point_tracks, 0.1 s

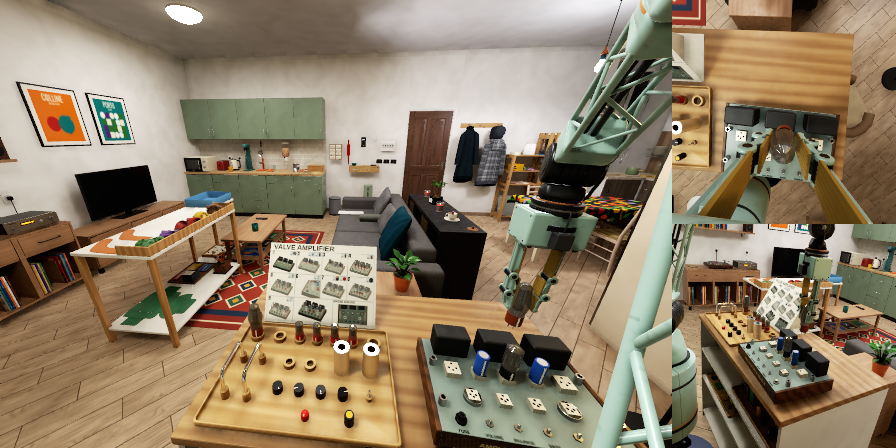R 475 193 614, -3 93 36, 98 9 -17, 45. Base. Head -17 20. Camera 1545, 0 -94 -34
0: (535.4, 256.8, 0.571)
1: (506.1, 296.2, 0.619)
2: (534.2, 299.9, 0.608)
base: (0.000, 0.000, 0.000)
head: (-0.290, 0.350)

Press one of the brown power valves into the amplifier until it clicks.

0: (566.4, 261.0, 0.540)
1: (537.2, 303.4, 0.586)
2: (562.9, 306.0, 0.577)
